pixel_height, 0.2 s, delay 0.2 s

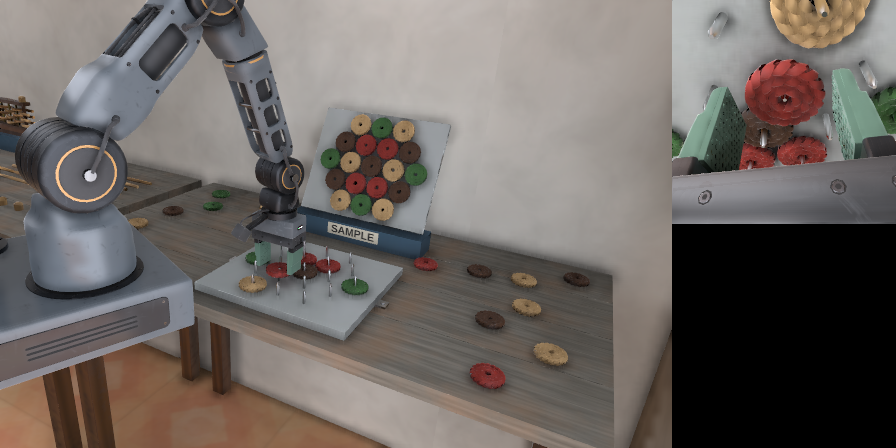R -90 462 928, 0 100 0, -89 0 46, 62. Base. Camera 524, 2 37 93, 100 -6 0

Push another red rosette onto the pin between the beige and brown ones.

R278259066500500500476 B500500500
